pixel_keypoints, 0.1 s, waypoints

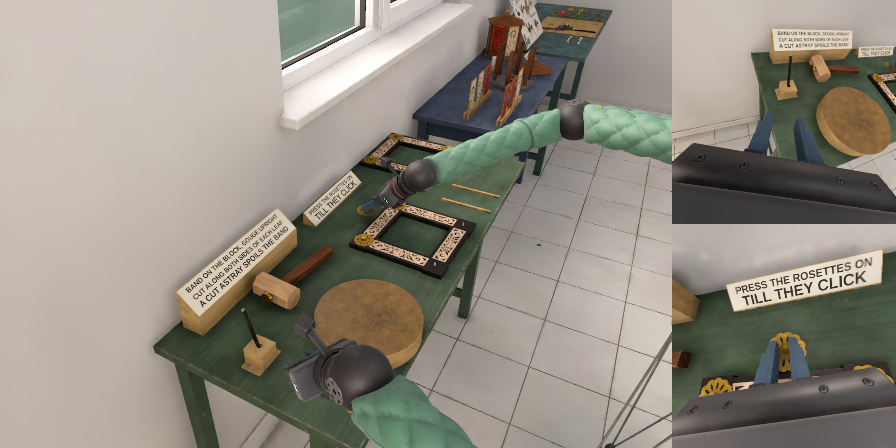R 95 -55 1573, -66 36 66, 45 -51 73, 15. L -59 232 882, -44 13 89, 83 -33 46, 30. Base. Camera 1688, -1 -82 -57

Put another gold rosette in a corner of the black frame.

R568444493537471496540466489 L495716499477694499451714499 B500500500
